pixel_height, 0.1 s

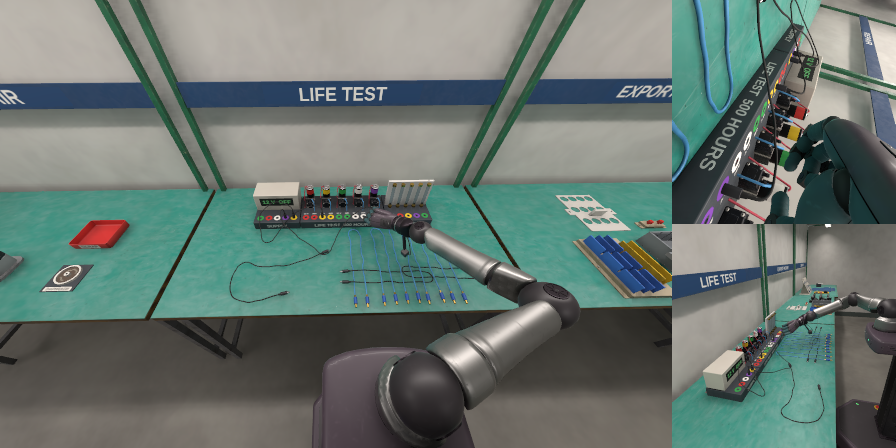R 164 676 663, -4 43 90, -100 -4 -2, 11, tips 17 28 106, 17 66 108, 6 44 74, -10 40 66, -21 39 60. Base. Camera 786, 0 74 67, 100 0 0

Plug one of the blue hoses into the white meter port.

R376216138500500500501t499500500i499500500m500500500r500500499l501500499 B500500500
